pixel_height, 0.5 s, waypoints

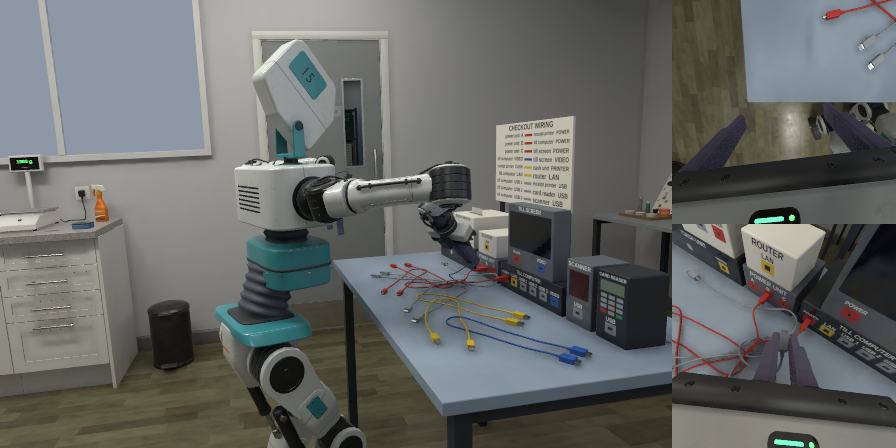R 401 345 1388, 56 70 45, 62 0 -78, 16. L -17 297 1792, 10 99 3, 32 0 -95, 128. Base. Camera 444, -1 15 99, 100 5 0

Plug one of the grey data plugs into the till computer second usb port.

R496274084500544500484 L334228147500500500500
